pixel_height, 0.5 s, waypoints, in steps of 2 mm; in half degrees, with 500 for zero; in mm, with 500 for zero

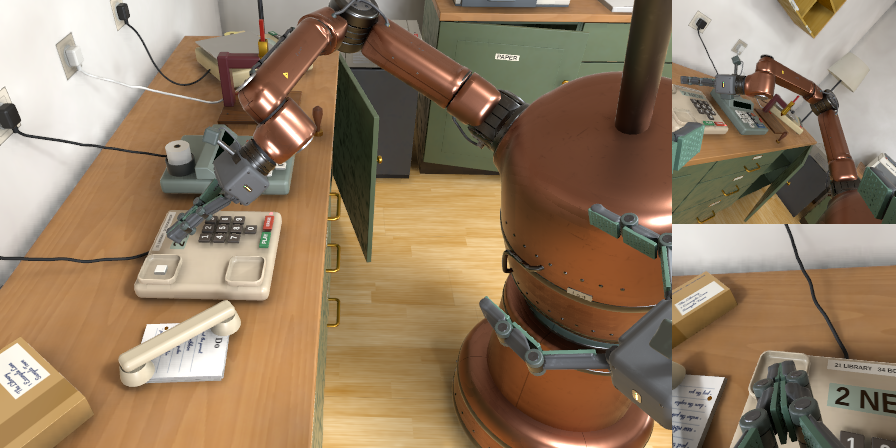R -277 593 716, -74 60 -30, -37 0 93, 0. L 210 370 402, -48 7 87, 78 -43 46, 138. Camera 1419, 0 63 78, 100 0 0

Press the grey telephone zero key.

R240210407501511497501 L538257524500500500500
